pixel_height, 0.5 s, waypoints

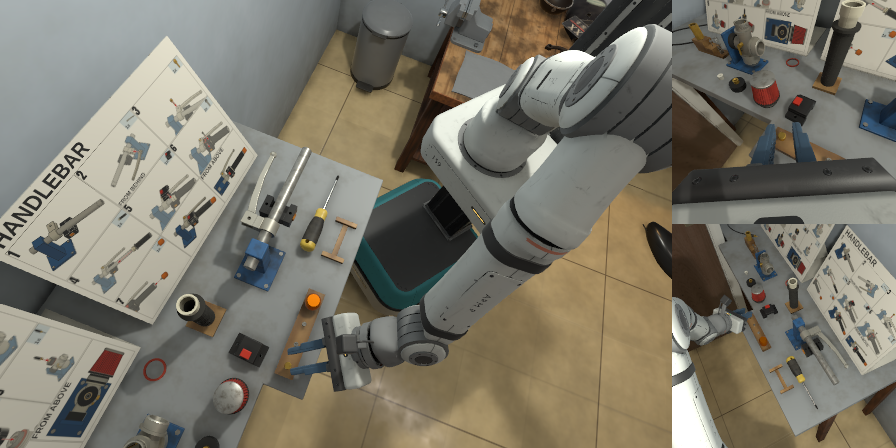R 21 666 18, -78 60 -14, -19 -2 98, 21. Camera 745, 12 92 38, 99 -13 0

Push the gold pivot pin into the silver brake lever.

R286274145521445467500
